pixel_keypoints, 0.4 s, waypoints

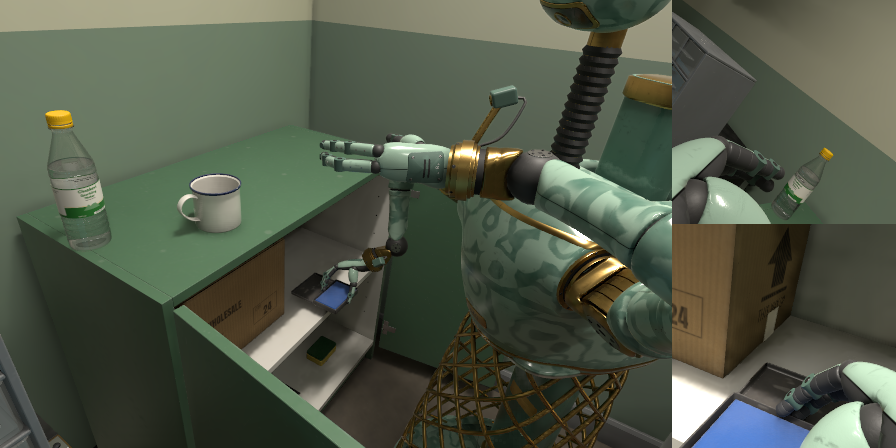R 1 180 1099, -39 92 2, -82 -35 45, 64, tips 12 1 105, 18 75 106, 4 81 105. L 32 -99 522, -54 -35 77, 84 -23 49, 81, tips 13 10 103, 18 -89 104, 3 -89 105. Camera 749, 6 -87 -49

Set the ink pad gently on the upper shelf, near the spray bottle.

R517538500511610503488593497t500517500i499490500m500494500 L586469546551417536488437540
